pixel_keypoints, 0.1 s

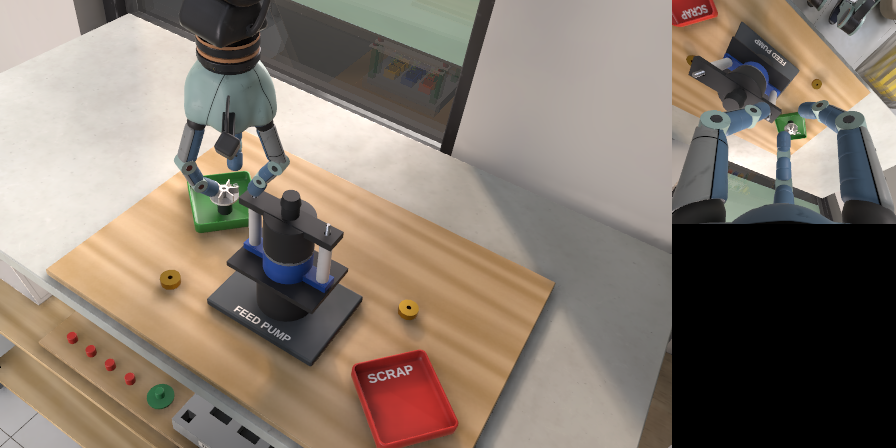R -115 -54 687, -9 69 72, -91 -36 23, 38, tips 0 -27 146, 23 14 146, -24 13 146. Camera 689, 9 -70 -71

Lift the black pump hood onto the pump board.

R442284483464440482417408489i501500500m500500500
